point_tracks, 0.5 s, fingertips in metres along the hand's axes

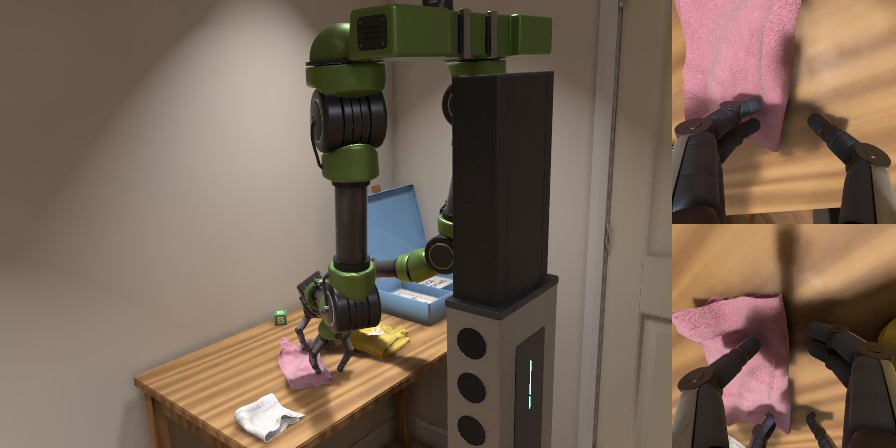R -60 355 1745, -9 98 19, 95 2 32, 48, tips 0 -33 146, 12 32 147, -12 32 147. L -19 388 1610, -14 96 25, 95 6 31, 48, tips 0 33 146, 12 -32 147, -12 -32 147. Base. Camera 782, -5 -97 -24
0: (318.1, 304.5, 1.722)
1: (303.5, 343.6, 1.735)
2: (325.6, 342.7, 1.756)
3 thumb: (0.000, -0.033, 0.146)
4 index: (0.012, 0.032, 0.147)
5 middle: (-0.012, 0.032, 0.147)
10: (334.3, 324.9, 1.580)
11: (339.8, 365.1, 1.620)
12: (316.0, 365.5, 1.599)
13 thumb: (0.000, 0.033, 0.146)
14 index: (0.012, -0.032, 0.147)
15 middle: (-0.012, -0.032, 0.147)
base: (0.000, 0.000, 0.000)

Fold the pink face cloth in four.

0: (328.0, 298.6, 1.728)
1: (313.2, 337.6, 1.740)
2: (335.6, 336.8, 1.762)
4 index: (0.012, 0.033, 0.147)
5 middle: (-0.012, 0.033, 0.147)
10: (344.7, 317.7, 1.584)
11: (350.5, 357.7, 1.626)
12: (326.4, 358.3, 1.603)
13 thumb: (0.000, 0.034, 0.146)
14 index: (0.012, -0.033, 0.147)
15 middle: (-0.012, -0.033, 0.147)
